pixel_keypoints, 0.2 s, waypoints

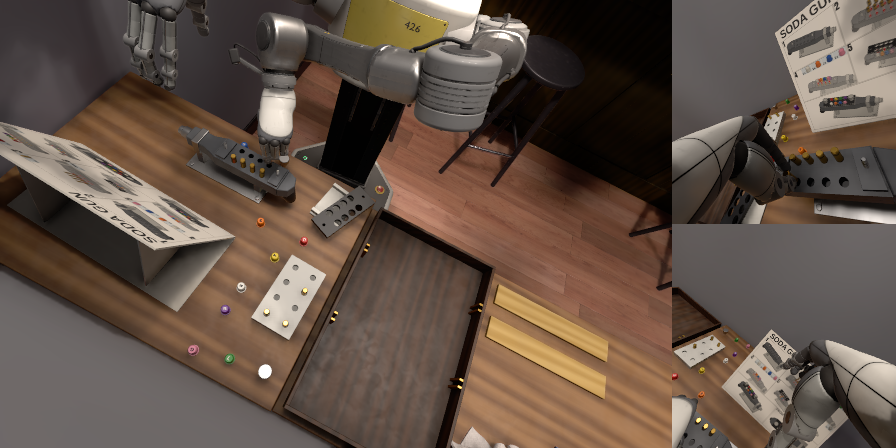R -224 -256 512, -19 41 89, -34 82 -46, 104, tips 9 -10 133, 25 112 135, 7 113 135, -11 113 131. L -149 -152 757, -18 47 86, -7 -88 47, 1, tips 16 -38 134, 17 -61 136, 7 -48 68, -11 -46 60. Base. Camera 766, 19 -42 -89

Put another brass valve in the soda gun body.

R331127500 L433340512432396507432403511t498492497i501508498m500500500r500500501 B500500500
